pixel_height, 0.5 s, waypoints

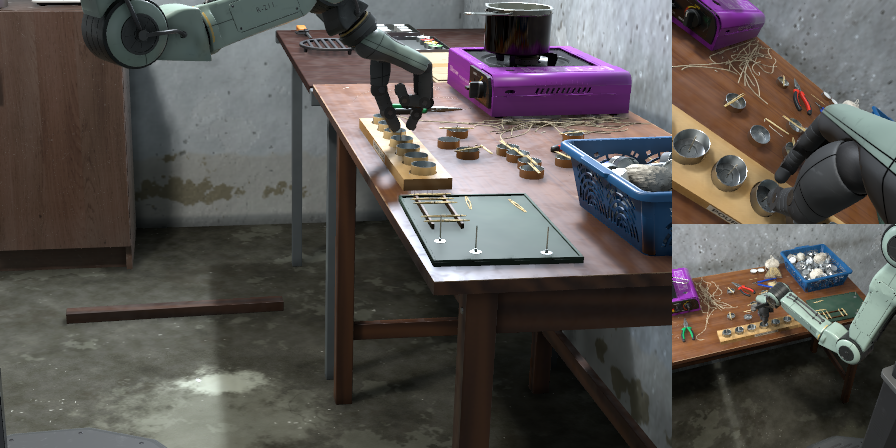R 117 420 1826, 7 100 1, 99 -7 14, 0, tips 19 43 149, 21 71 150, 8 53 89, -13 48 80. Camera 480, 0 31 95, 100 -1 0

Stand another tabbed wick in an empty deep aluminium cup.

R406117079500500500505t500496500i499503500m500500499r500500499
